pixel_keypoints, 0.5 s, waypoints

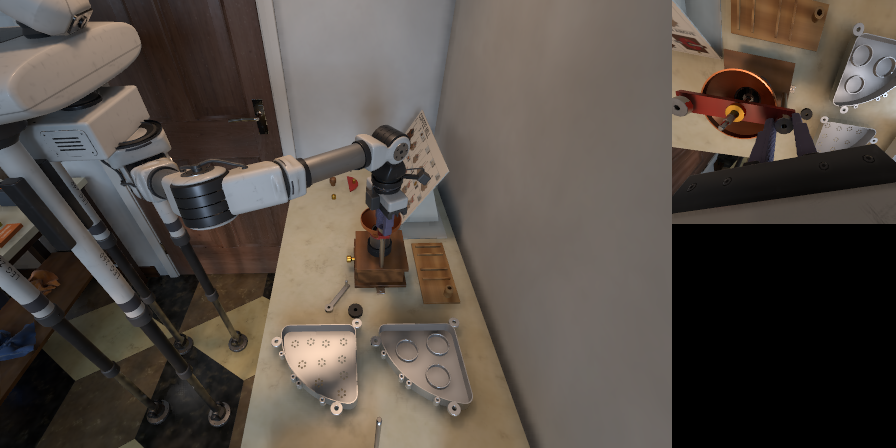R 118 6 810, 5 74 67, 38 61 -70, 24. Base. Camera 786, -5 -74 -67

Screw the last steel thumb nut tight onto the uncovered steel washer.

R549443501549499489544505513 B500500500
